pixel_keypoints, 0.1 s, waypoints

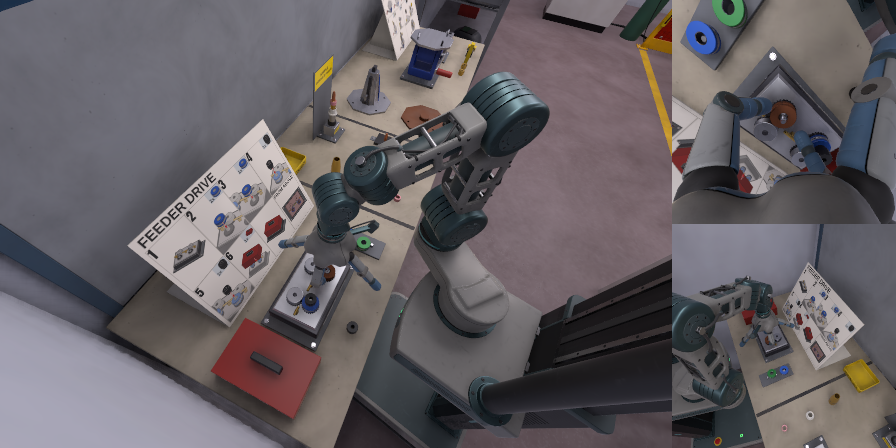R -19 105 729, -7 56 82, -41 73 -54, 50, tips 0 -35 158, 124 0 138, 0 34 158, -124 0 138. Base. Camera 1529, 7 -57 -82

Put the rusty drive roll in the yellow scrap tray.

R494531525496553518485584524t500501500i500500499m500500500r500500500 B500500500
